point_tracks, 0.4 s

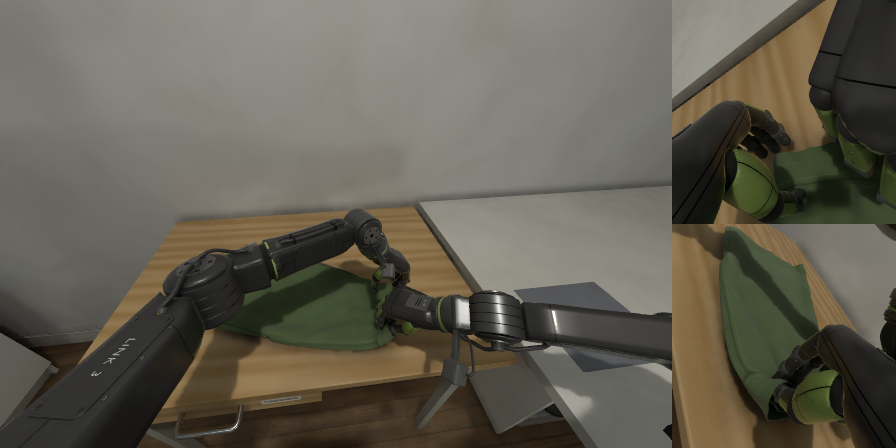R 115 227 512, -16 69 70, -78 -52 33, 0, tips 17 47 121, 19 60 126, 5 54 124, -13 51 122, -27 53 109. L 133 166 615, -12 81 58, -95 7 -29, 48, tips 15 -15 124, 21 -78 125, 4 -79 125, -13 -79 122, -27 -81 110. Base. Head -6 38. Camera 1325, 0 -79 -61
0: (408.4, 301.8, 0.428)
1: (391.4, 330.1, 0.509)
2: (383.5, 323.9, 0.515)
3: (0.017, 0.047, 0.121)
4: (0.019, 0.060, 0.126)
5: (0.005, 0.054, 0.124)
6: (-0.013, 0.051, 0.122)
7: (-0.027, 0.053, 0.109)
10: (398.4, 252.8, 0.545)
11: (374.1, 288.3, 0.605)
12: (397.2, 284.4, 0.625)
13: (0.015, -0.015, 0.124)
14: (0.021, -0.078, 0.125)
15: (0.004, -0.079, 0.125)
16: (-0.013, -0.079, 0.122)
17: (-0.027, -0.081, 0.110)
base: (0.000, 0.000, 0.000)
head: (-0.107, 0.655)

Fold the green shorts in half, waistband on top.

0: (408.3, 301.7, 0.428)
1: (391.3, 330.0, 0.509)
2: (383.4, 323.9, 0.515)
3: (0.019, 0.066, 0.111)
4: (0.020, 0.040, 0.118)
5: (0.005, 0.048, 0.121)
7: (-0.027, 0.052, 0.109)
10: (395.7, 257.9, 0.552)
11: (373.3, 292.4, 0.614)
12: (397.0, 287.6, 0.633)
13: (0.015, -0.014, 0.124)
16: (-0.012, -0.079, 0.122)
